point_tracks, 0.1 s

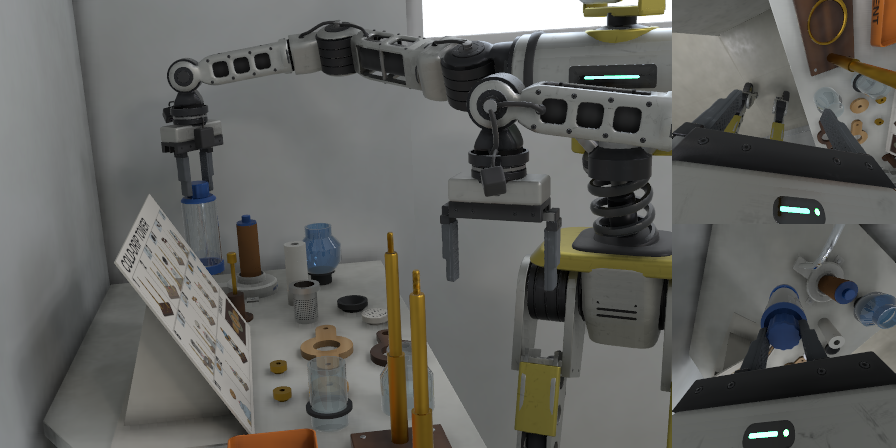R -262 -70 1598, 6 97 24, 64 -22 73, 41. L 199 61 1023, 6 97 24, -89 -6 46, 110. Base. Camera 1307, -6 -97 -24
0: (189.8, 122.6, 1.569)
1: (183.9, 189.1, 1.576)
2: (208.5, 182.9, 1.620)
10: (497.8, 176.0, 0.994)
11: (448.4, 269.0, 1.053)
12: (553.4, 278.2, 0.993)
base: (0.000, 0.000, 0.000)

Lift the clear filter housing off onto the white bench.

0: (191.1, 145.2, 1.578)
1: (187.3, 210.6, 1.588)
2: (207.7, 205.0, 1.625)
10: (497.9, 175.9, 0.994)
11: (448.5, 268.9, 1.053)
12: (553.5, 278.1, 0.993)
